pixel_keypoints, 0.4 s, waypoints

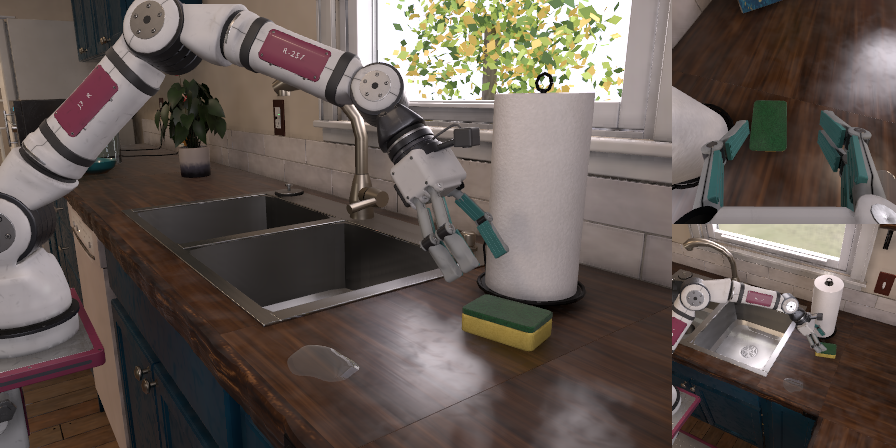R 175 39 651, 47 85 -23, -68 19 -71, 87. Camera 1228, -2 -97 -24

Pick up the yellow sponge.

R602444513671550509632580516
